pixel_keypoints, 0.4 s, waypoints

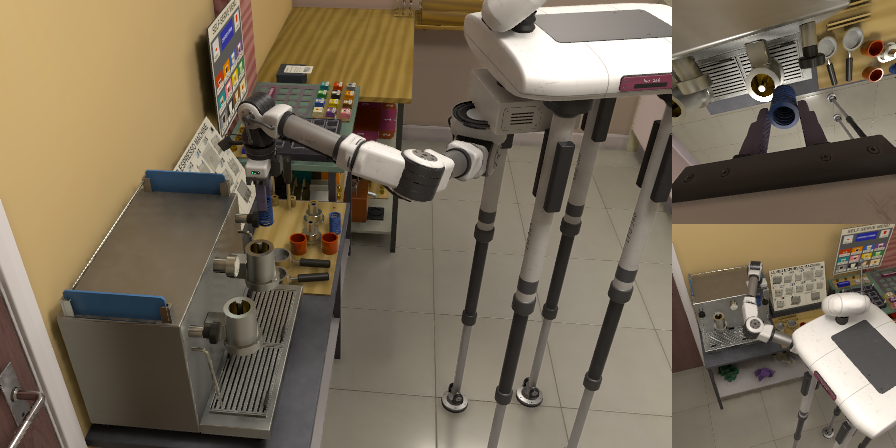R -163 -54 1513, 1 82 58, 11 -58 81, 35. Base. Camera 1211, 0 -82 -57

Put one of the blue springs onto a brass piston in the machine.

R416416486420488496421481477 B500500500
